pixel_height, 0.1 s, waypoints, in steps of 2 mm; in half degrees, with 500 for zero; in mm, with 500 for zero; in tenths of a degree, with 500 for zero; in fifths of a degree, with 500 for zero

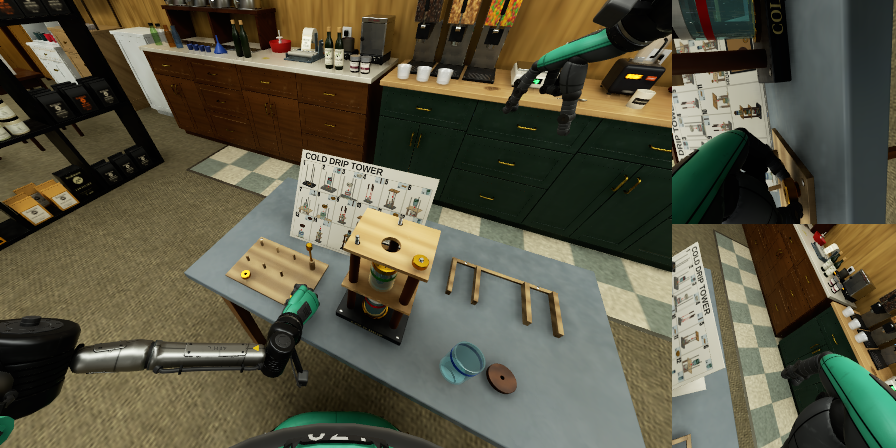R 370 180 455, 12 99 3, -32 1 95, 95, tips 15 -9 124, 24 102 126, 6 102 126, -10 40 66, -21 39 60. L -113 626 323, -47 61 64, -80 2 -60, 13, tips 15 -27 124, 15 -65 125, 7 -45 63, -10 -42 56, -22 -42 51. Base. Head 0 43. Camera 1389, 0 72 70, 100 0 0

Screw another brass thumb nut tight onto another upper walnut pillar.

R535115605500499501499t500501501i500500499m500499500r500501499l500500500 L294294388501500500503t499502500i500498500m500500501r500501499l500500500 B500500500 E499499
